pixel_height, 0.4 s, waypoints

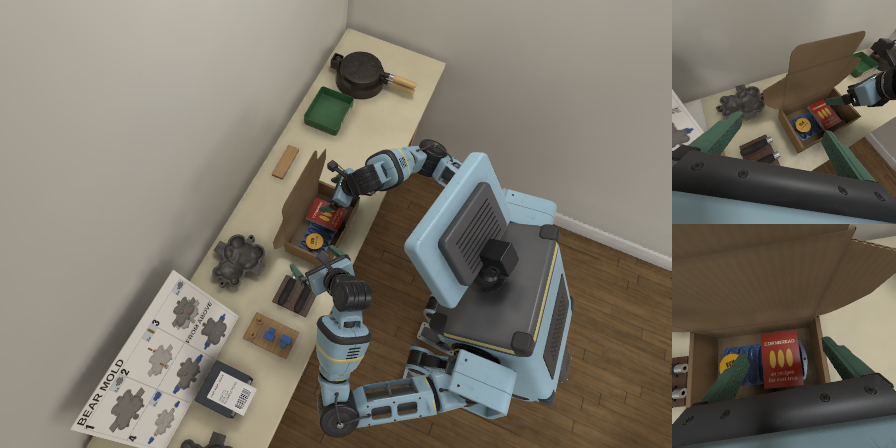R 29 1260 680, -49 85 21, 33 -4 94, 101. L -14 1121 409, -44 62 65, 87 10 49, 110. Base. Camera 1399, 4 91 42, 100 -4 0

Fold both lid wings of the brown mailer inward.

R330179185520481515504 L305232285488480510500 B500500500
